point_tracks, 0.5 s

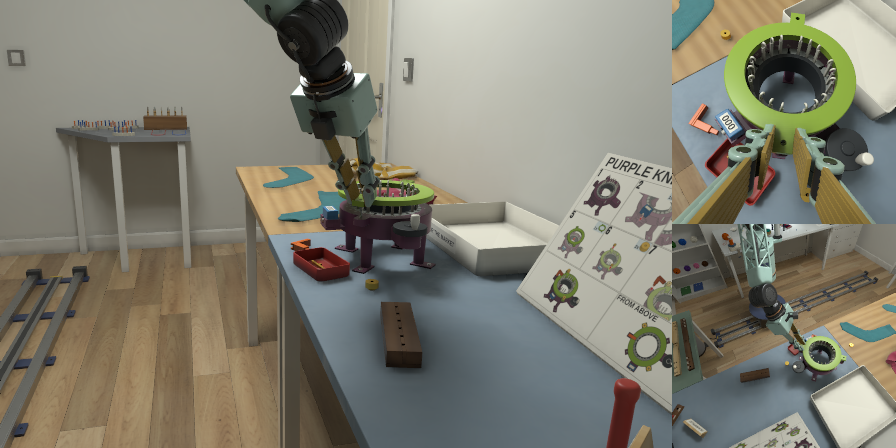R 47 -64 1116, 24 71 66, 86 16 -49, 25. Camera 1177, 2 -96 -28
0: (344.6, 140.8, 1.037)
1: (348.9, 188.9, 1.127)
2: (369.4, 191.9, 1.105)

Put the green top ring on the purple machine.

0: (345.0, 144.6, 1.038)
1: (351.4, 192.6, 1.126)
2: (366.7, 195.0, 1.110)
